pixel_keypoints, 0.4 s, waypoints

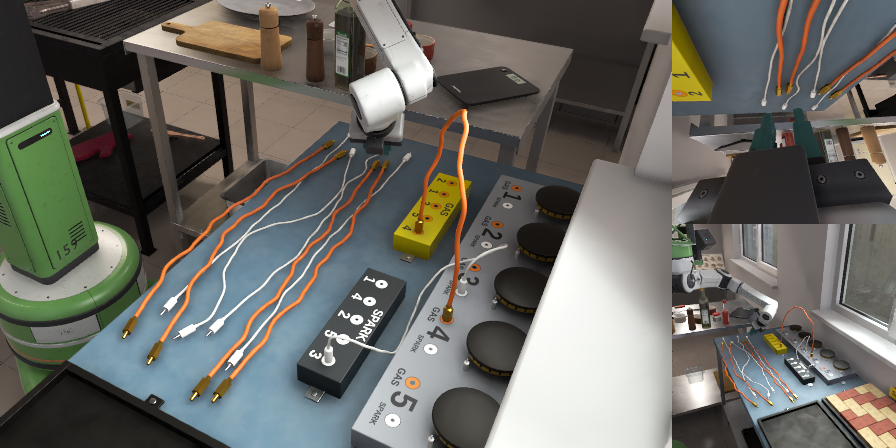R 83 -154 1190, 9 22 97, -99 -9 11, 25. Base. Camera 721, 1 -79 -61

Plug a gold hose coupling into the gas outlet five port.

R527393556551409547530403552 B500500500
